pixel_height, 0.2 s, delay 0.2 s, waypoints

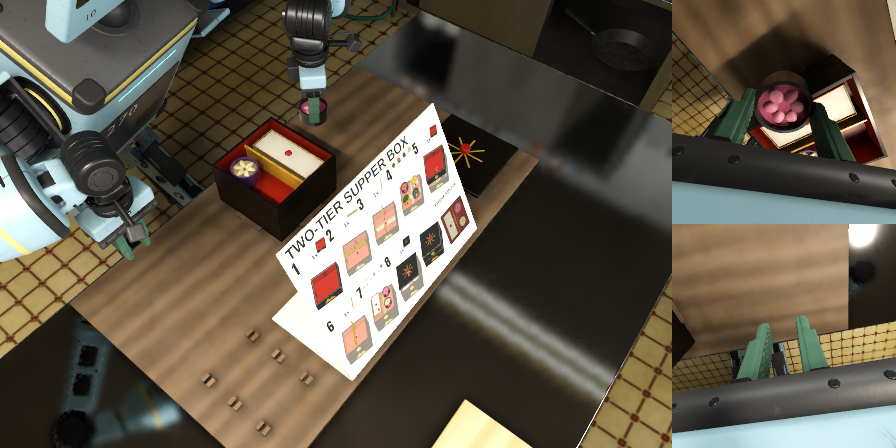R -340 813 541, 0 100 1, -62 1 -78, 26. L -48 813 881, 0 100 1, 10 1 -99, 57. Base. Camera 1000, 0 81 58, 100 0 0

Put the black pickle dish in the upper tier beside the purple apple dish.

R135245187500500500500 L301122179500500500490 B500500500
